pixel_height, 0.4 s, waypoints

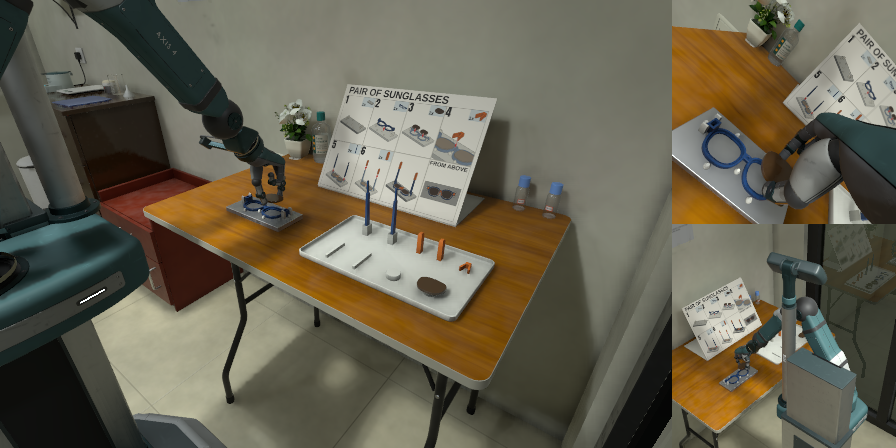R -161 371 832, 0 100 0, 62 0 79, 21, tips 15 22 124, 15 72 125, 6 44 63. Base. Camera 433, -1 48 88, 100 2 0

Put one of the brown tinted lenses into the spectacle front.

R271195062500500500485t501510498i501490498m500500500 B485500500
